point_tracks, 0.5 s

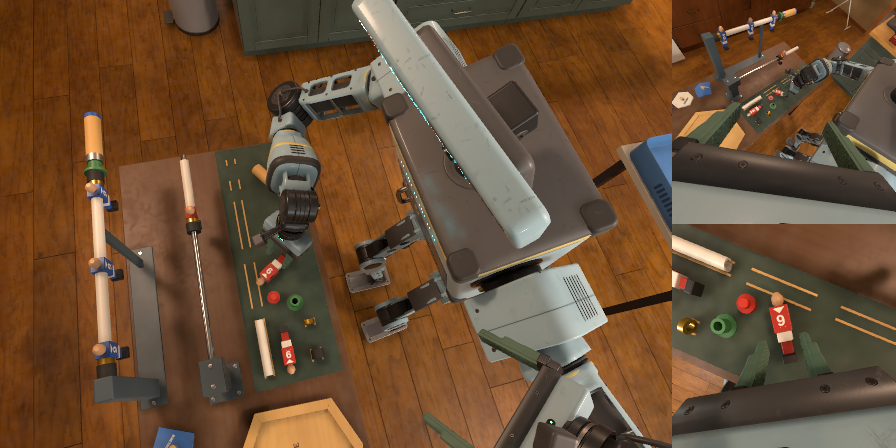R -143 81 1044, -31 57 76, -75 -64 17, 42. L 152 186 501, -61 -25 75, 62 -74 26, 110. Base. Camera 1075, 9 -36 -93
0: (288.3, 228.5, 0.953)
1: (286.5, 263.7, 1.039)
2: (268.5, 247.7, 1.049)
10: (565.2, 443.9, 0.411)
11: (490.9, 335.2, 0.518)
12: (431.7, 426.1, 0.484)
base: (0.000, 0.000, 0.000)

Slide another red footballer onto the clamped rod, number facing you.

0: (284.6, 237.1, 0.979)
1: (283.2, 270.8, 1.065)
2: (265.6, 255.0, 1.076)
10: (565.2, 444.0, 0.411)
11: (490.9, 335.3, 0.518)
12: (431.7, 426.2, 0.484)
